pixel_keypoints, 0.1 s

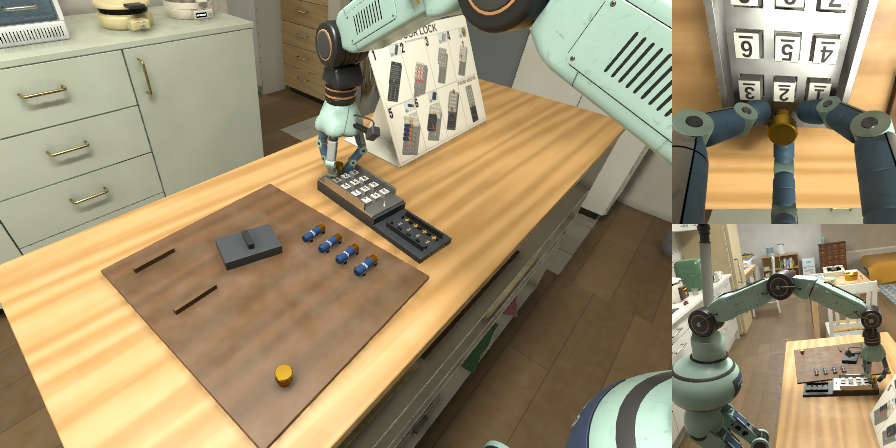R 3 -120 816, -3 77 64, -97 12 -19, 25, tips 0 -21 146, 17 10 146, -18 10 146. Base. Camera 467, 4 -77 -63

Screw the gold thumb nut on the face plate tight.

R504331494513410495489413492t500500500i502501501m500500500 B500500500
